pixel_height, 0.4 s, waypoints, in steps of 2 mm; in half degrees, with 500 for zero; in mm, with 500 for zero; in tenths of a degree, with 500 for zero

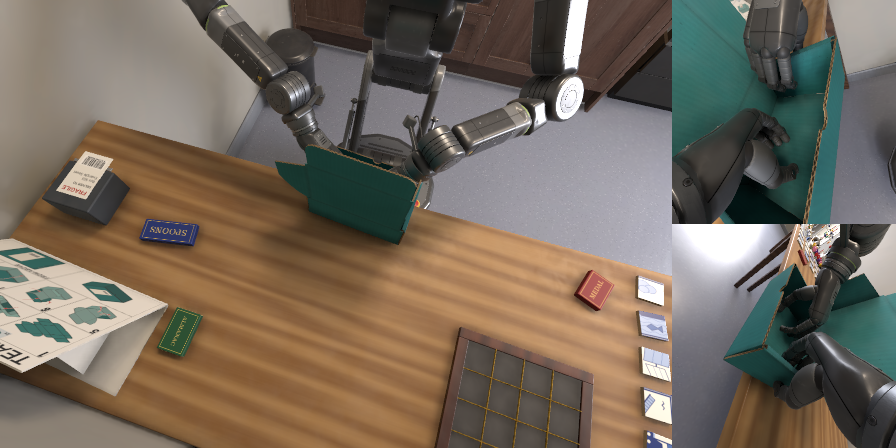R -22 728 440, -14 93 -32, 87 -4 -49, 21, tips 15 30 122, 21 64 123, 4 68 123, -12 69 121, -28 71 109. L 108 753 395, 0 100 0, 95 0 30, 36, tips 15 -19 124, 21 -68 125, 4 -71 125, -13 -73 122, -27 -75 109. Base. Camera 1590, 1 91 41, 100 -1 0

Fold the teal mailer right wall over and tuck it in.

R322185421497494508484t503521493i500491498m500495500r500497500l500496500 L376204411500500501484t500492500i500499500m500500500r500500500l500500501 B500500500
